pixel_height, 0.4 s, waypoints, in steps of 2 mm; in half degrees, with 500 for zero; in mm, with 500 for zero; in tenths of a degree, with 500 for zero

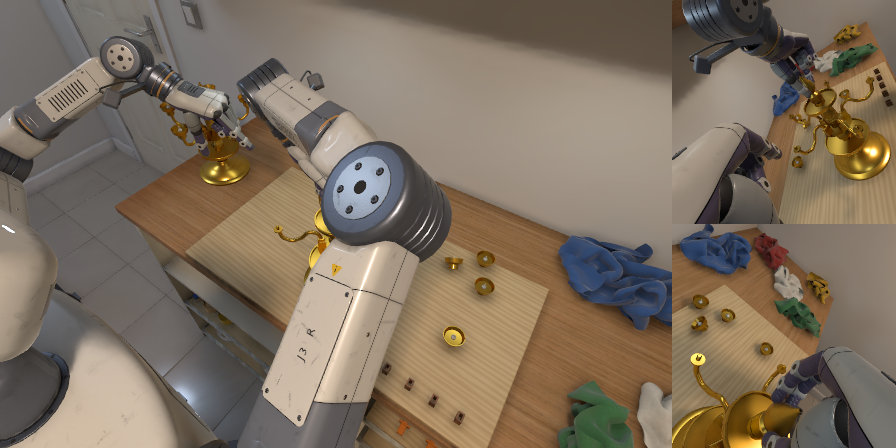R -6 466 485, 2 100 0, 85 -2 -52, 26, tips 15 25 124, 24 66 125, 6 67 125, -10 43 56, -22 42 51. L -225 438 611, 28 96 -6, -94 28 21, 64, tips 15 8 124, 15 -99 126, 6 -43 74, -10 -40 66, -22 -39 59. Base. Camera 1603, -1 74 67, 100 1 0

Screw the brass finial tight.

R335200568499465503508t499496500i500504500m500504500r500500500l500500500 L226146583500500501501t500500500i500498499m500500500r500500500l501500499 B500500500
